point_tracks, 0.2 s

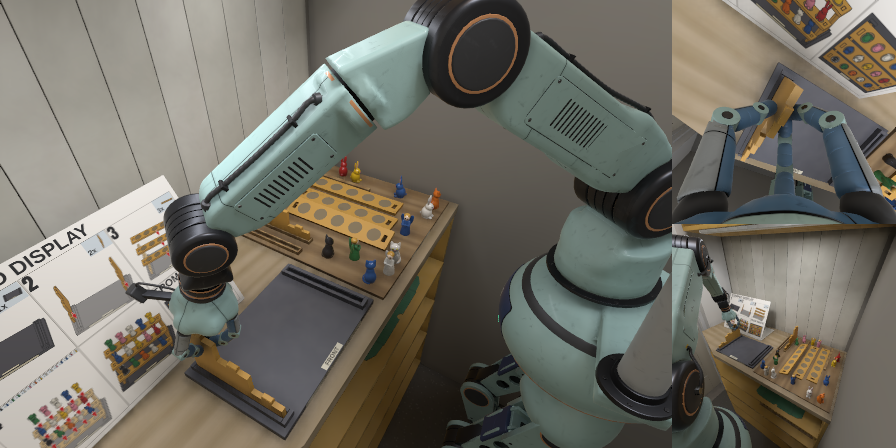R -210 188 623, -20 70 69, 49 -53 69, 9, tips 0 -18 146, 8 6 145, -8 6 144. Base. Camera 643, 0 -78 -62
0: (202.9, 297.4, 0.540)
1: (198.6, 346.2, 0.613)
2: (211.7, 332.8, 0.633)
3: (0.000, -0.018, 0.146)
4: (0.008, 0.006, 0.145)
5: (-0.008, 0.006, 0.144)
base: (0.000, 0.000, 0.000)

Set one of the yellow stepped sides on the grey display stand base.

0: (202.7, 297.6, 0.541)
1: (192.5, 352.4, 0.604)
2: (216.9, 327.3, 0.642)
3: (0.000, -0.030, 0.146)
4: (0.023, 0.012, 0.146)
5: (-0.021, 0.012, 0.146)
